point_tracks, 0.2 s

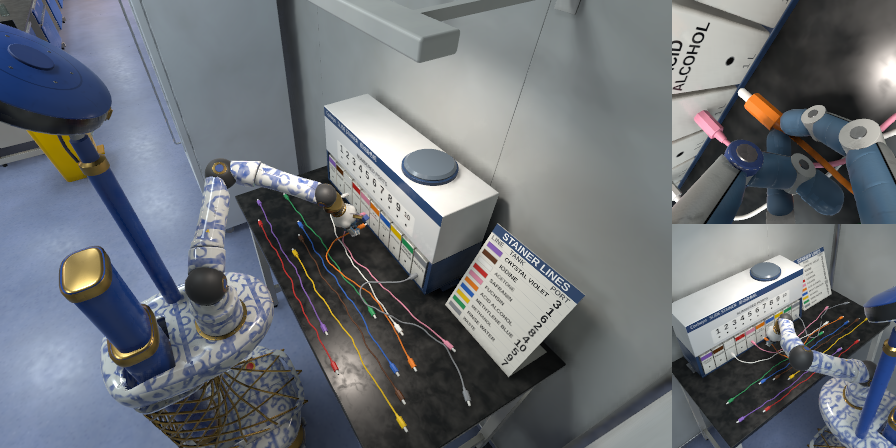R 74 16 1384, 43 42 80, -72 70 2, 14, tips 0 28 100, 9 1 143, -8 0 144. Base. Camera 1892, -3 -71 -70
0: (341.5, 212.8, 1.288)
1: (358.4, 224.0, 1.384)
2: (351.8, 230.4, 1.384)
3: (0.000, 0.028, 0.100)
4: (0.009, 0.001, 0.143)
5: (-0.008, 0.000, 0.144)
base: (0.000, 0.000, 0.000)

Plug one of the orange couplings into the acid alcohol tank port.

0: (345.1, 213.6, 1.298)
1: (361.9, 225.4, 1.391)
2: (355.7, 231.0, 1.392)
4: (-0.006, -0.001, 0.135)
5: (0.006, 0.000, 0.137)
